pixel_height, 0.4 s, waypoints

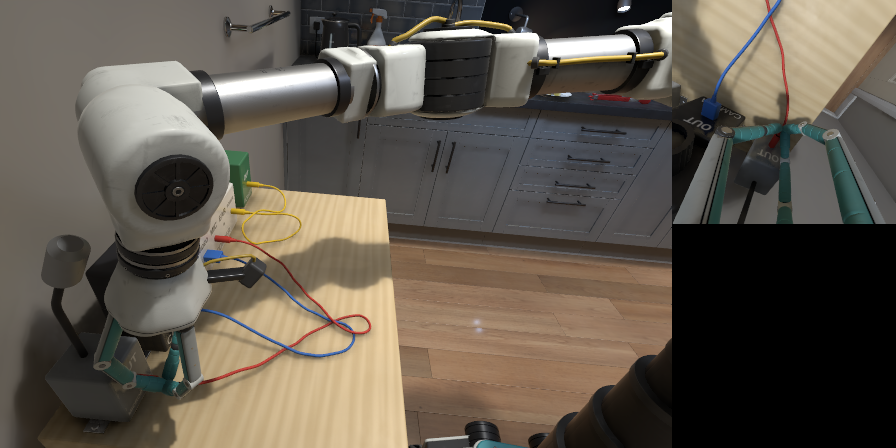R -174 393 222, -21 98 1, -10 -1 -99, 0, tips 0 -10 199, 3 1 199, -1 3 195. Camera 445, 4 58 82, 100 -6 0

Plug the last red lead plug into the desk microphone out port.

R164383051500500502544t500525489i467482479m524484487
